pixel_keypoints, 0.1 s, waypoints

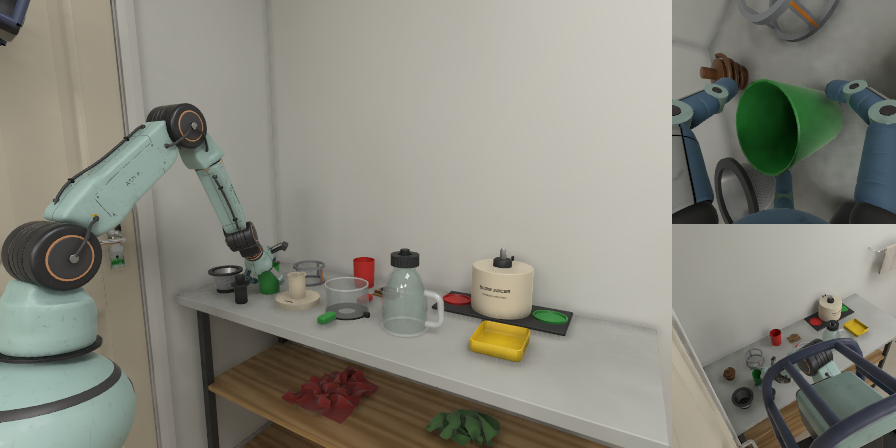R -220 165 1373, 17 52 84, -12 86 -50, 91, tips 0 -56 146, 45 26 146, -45 26 146. Base. Camera 449, -2 -99 -17

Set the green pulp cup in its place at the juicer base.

R421548499435552498430594501t500496500i496499500m504499500
